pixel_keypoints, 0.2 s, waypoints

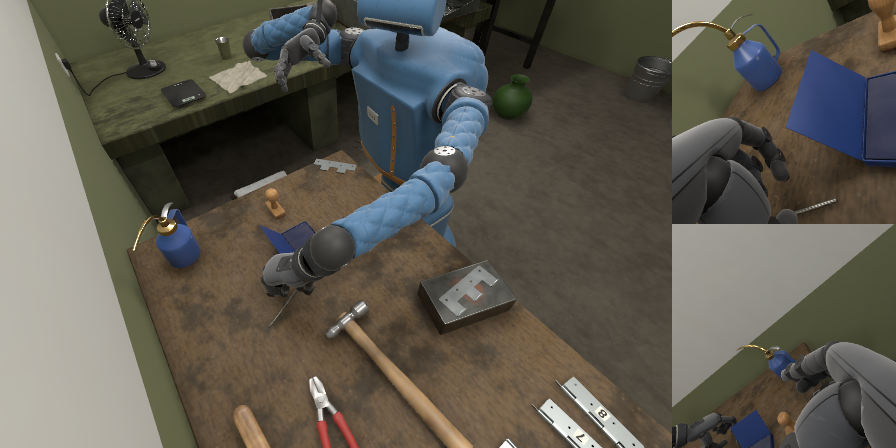R -81 -383 876, 28 87 -41, -95 31 2, 96, tips 17 -13 122, 29 106 123, 6 107 125, -18 107 121. L -95 134 737, 4 65 76, 97 17 -19, 14, tips 18 -26 108, 26 -67 109, 6 -44 75, -13 -40 67. Camera 675, -4 -65 -76

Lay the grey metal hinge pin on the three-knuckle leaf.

R456223500 L445545500461596501449592499t500498500i500502500m500500499r500500499
